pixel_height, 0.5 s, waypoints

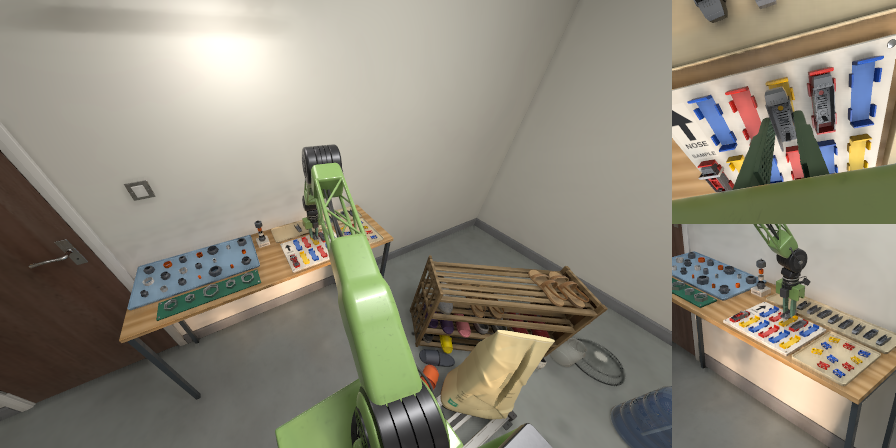R -134 886 1034, -1 100 0, 88 0 48, 25. Base. Camera 930, 0 61 79, 100 0 0

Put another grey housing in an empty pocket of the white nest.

R313236039500504499496 B500500500
